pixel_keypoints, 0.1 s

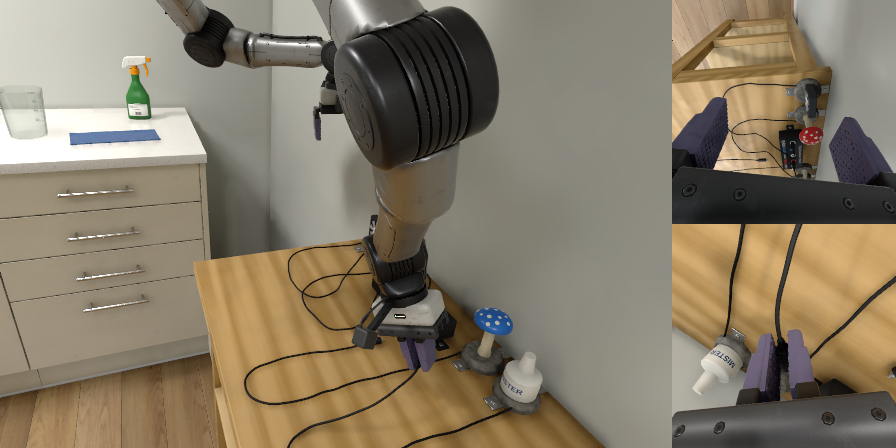R 131 204 675, 28 93 23, -80 9 59, 12. L 9 -215 1050, -1 91 41, 99 -5 14, 94. Base. Camera 1375, 8 -89 -45

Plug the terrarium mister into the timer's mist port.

R550581529588680517576684502 L504285500 B500500500
